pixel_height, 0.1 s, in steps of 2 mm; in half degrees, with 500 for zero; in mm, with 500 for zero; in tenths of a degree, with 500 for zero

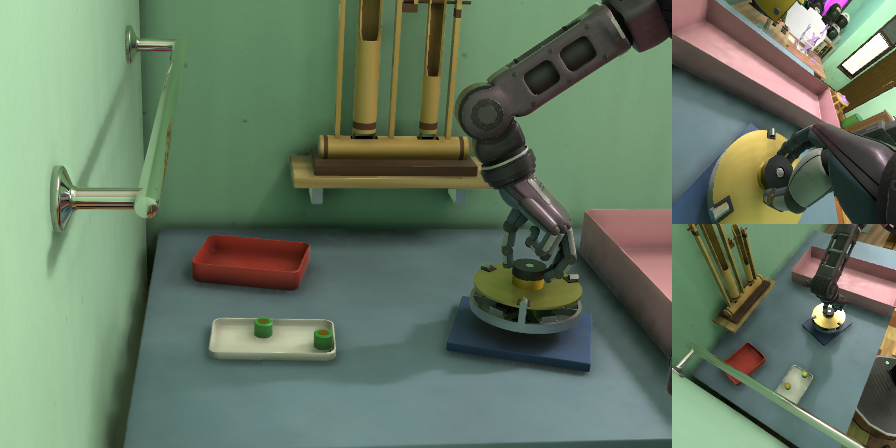R 256 475 1122, -13 99 3, 95 13 -29, 38, tips 12 14 105, 20 64 106, 5 64 105, -9 35 48, -18 35 43. Base. Camera 1373, 1 36 93, 100 -4 0

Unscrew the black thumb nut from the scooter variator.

R529265449500537501508t501495500i500505500m499505500r500500501l500500500 B500500500
